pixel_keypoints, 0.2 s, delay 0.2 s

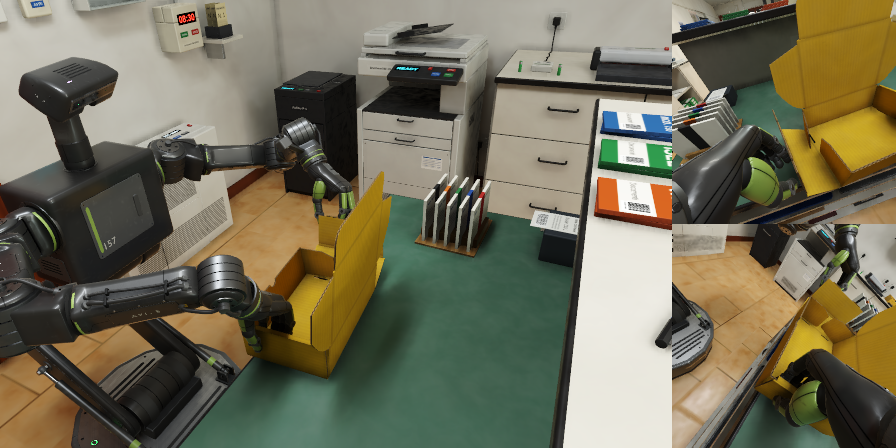R -135 214 852, 1 90 44, 39 -41 83, 4, tips 17 38 123, 22 56 125, 4 57 124, -12 57 121, -27 57 109. L -14 -4 1084, -8 99 14, -92 -13 38, 22, tips 15 -28 125, 21 -65 126, 4 -65 125, -12 -66 122, -28 -67 109. Base. Camera 1460, -5 -85 -52

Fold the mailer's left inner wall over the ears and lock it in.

R421596505423683507428674501t501530486i499487495m500497499r500497499l500500500 L489421514483499502500498490t500504500i501492501m500495500r500495500l500495500
